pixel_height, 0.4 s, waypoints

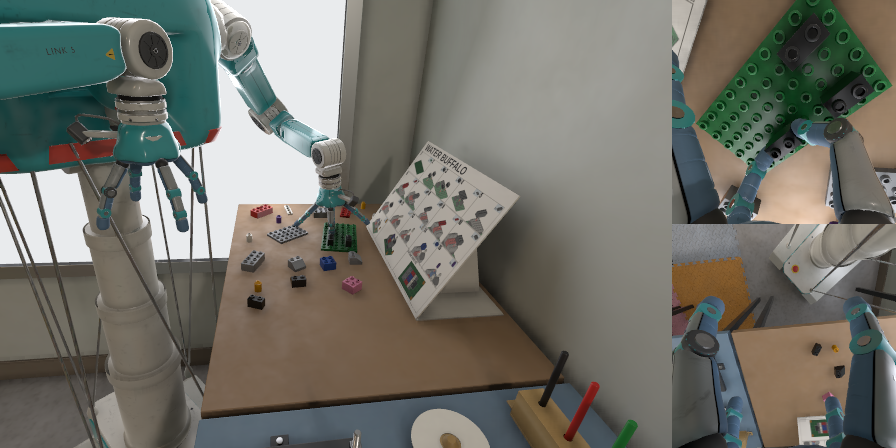R -250 229 511, 0 100 0, 66 0 75, 126, tips 0 -73 123, 72 0 123, 0 72 123, -72 0 123. L 17 453 949, 10 99 5, -2 5 -100, 25, tips 0 18 123, 98 0 107, 0 -20 121, -98 0 107. Base. Camera 478, 3 42 91, 100 -6 0

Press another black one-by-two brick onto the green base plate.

R156207249 L331228018500500500485t500472481i500500500m500540467r499500498 B500500500
